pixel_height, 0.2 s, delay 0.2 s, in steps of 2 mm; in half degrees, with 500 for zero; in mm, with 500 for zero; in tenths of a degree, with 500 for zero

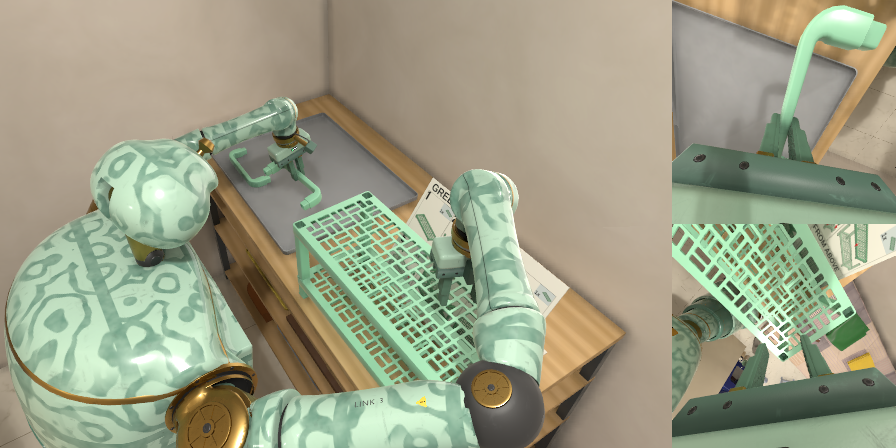R 201 665 540, -1 100 -2, 99 1 11, 45. L -114 863 1138, 15 98 10, -78 18 -60, 13. Base. Camera 1825, -1 68 73, 100 1 0

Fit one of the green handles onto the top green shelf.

R437244589501486499500 L307157525514506472487 B500500500
